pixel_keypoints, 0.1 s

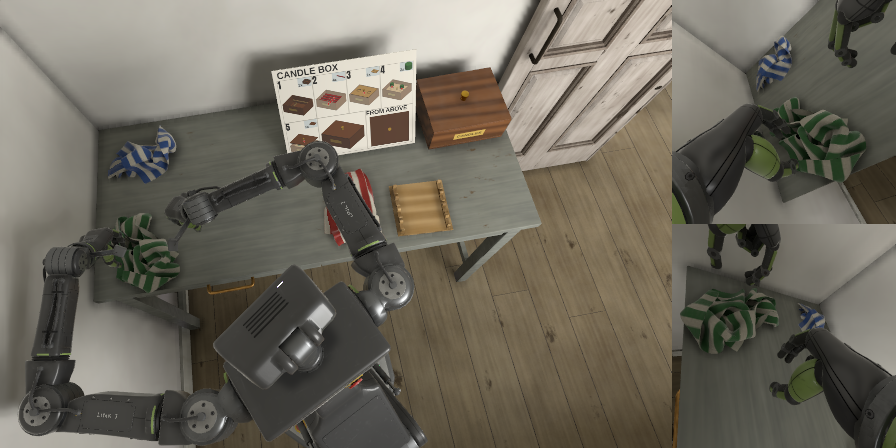R -408 1 1190, 2 36 93, -88 -43 19, 40, tips 15 19 125, 24 74 126, 6 74 125, -10 40 66, -22 40 59. L -585 81 1151, 2 47 88, 18 87 -47, 42, tips 15 -18 124, 24 -75 126, 6 -76 125, -10 -40 66, -21 -39 59. Base. Camera 2052, -2 -36 -93

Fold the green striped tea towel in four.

R337474500363507499344491501t500500500i500500500m500500500r500500500l500500500 L265507518283556510287530511t500495499i500503499m500504499r500500500l501500500 B500500500
